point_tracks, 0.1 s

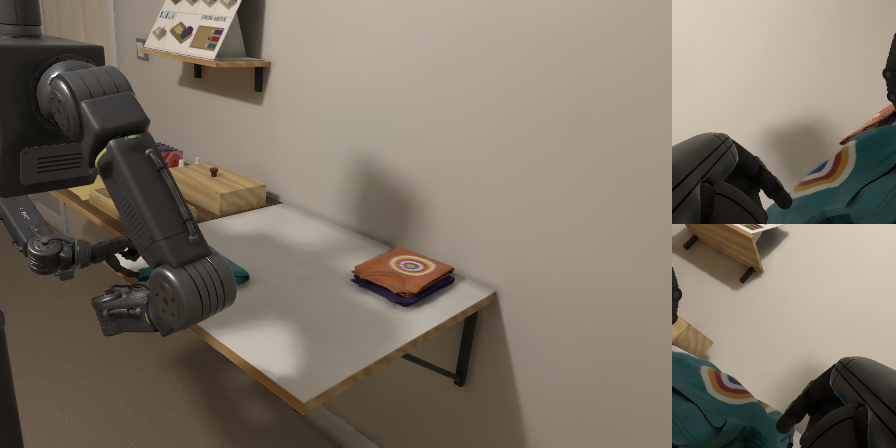R -336 139 1183, 17 40 90, 37 -87 32, 19, tips 13 18 104, 12 61 105, 5 37 62, -8 34 55, -18 33 50. L -444 98 1275, 65 59 48, -64 77 -7, 19, tips 13 -17 104, 13 -61 105, 5 -37 61, -9 -34 56, -18 -33 49. Base. Camera 1385, 7 -93 -35
0: (150.7, 270.3, 1.075)
1: (173.0, 296.7, 1.177)
2: (181.3, 280.2, 1.189)
3: (0.013, 0.018, 0.104)
4: (0.012, 0.061, 0.105)
5: (0.005, 0.037, 0.062)
6: (-0.008, 0.034, 0.055)
7: (-0.018, 0.033, 0.050)
10: (97.0, 235.3, 1.217)
11: (136.1, 272.0, 1.273)
12: (147.4, 259.0, 1.276)
13: (0.013, -0.017, 0.104)
14: (0.013, -0.061, 0.105)
15: (0.005, -0.037, 0.061)
16: (-0.009, -0.034, 0.056)
17: (-0.018, -0.033, 0.049)
base: (0.000, 0.000, 0.000)

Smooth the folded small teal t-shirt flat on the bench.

0: (150.4, 270.1, 1.074)
1: (172.8, 296.5, 1.176)
2: (181.0, 280.2, 1.188)
5: (0.005, 0.037, 0.061)
7: (-0.018, 0.032, 0.049)
10: (96.7, 235.0, 1.217)
11: (135.9, 271.8, 1.273)
12: (147.1, 258.7, 1.276)
14: (0.013, -0.062, 0.105)
15: (0.005, -0.037, 0.062)
